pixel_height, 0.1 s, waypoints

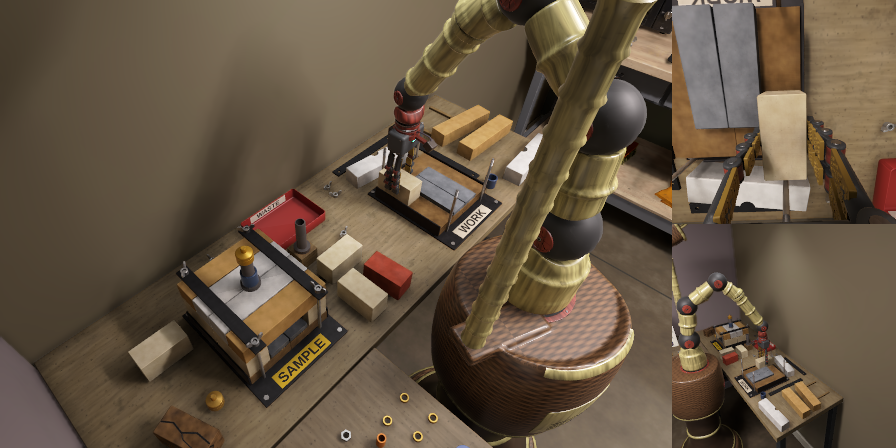R 185 892 979, 1 100 -1, -69 0 -72, 56. Base. Camera 981, 0 74 67, 100 0 0

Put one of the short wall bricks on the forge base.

R399178090501500501507 B500501500
